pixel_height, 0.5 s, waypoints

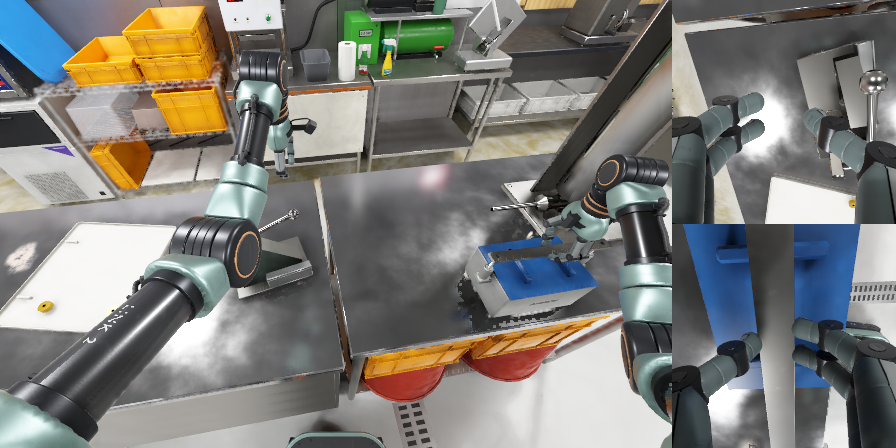R 532 561 397, 0 100 0, 17 0 -99, 22, tips 0 -25 145, 12 14 145, -12 13 145. L -125 430 557, 0 99 17, 2 17 -99, 30, tips 0 24 145, 12 -23 147, -12 -23 147. Base. Head 0 49. Camera 753, 0 76 65, 100 0 0

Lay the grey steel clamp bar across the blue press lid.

R550252180500500500485t500525490i500481491m500480490 L284166323500500500501t500500500i500500500m500500500 B500500500
